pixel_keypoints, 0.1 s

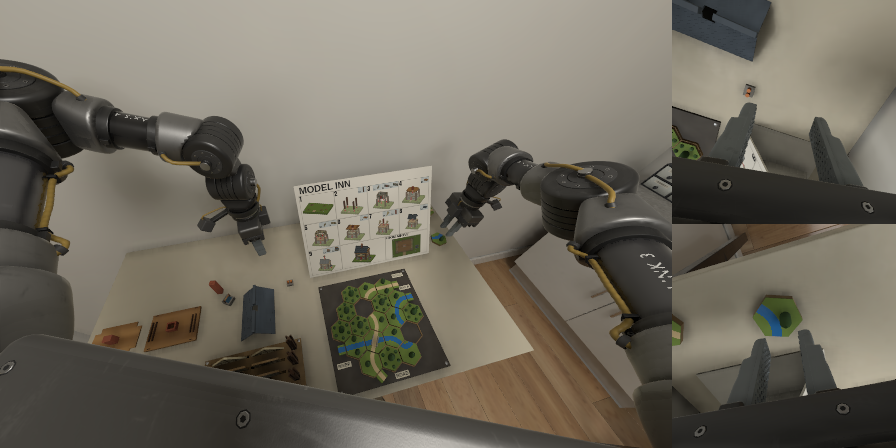R 382 17 770, -17 66 73, 20 75 -63, 27. L -207 50 606, 0 64 77, -36 -72 60, 51. Base. Head 9 50. Camera 673, 0 -64 -77

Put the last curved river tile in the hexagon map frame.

R628472511605501509612517510 L410481500 B500500500 E499500
